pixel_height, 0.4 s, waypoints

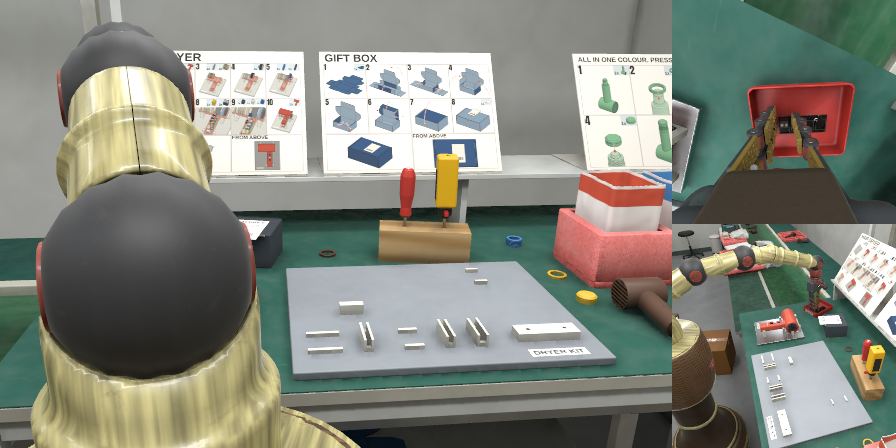R -398 443 1125, 0 100 0, -50 0 87, 24. Base. Camera 475, 0 32 95, 100 -1 0

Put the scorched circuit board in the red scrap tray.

R134224092
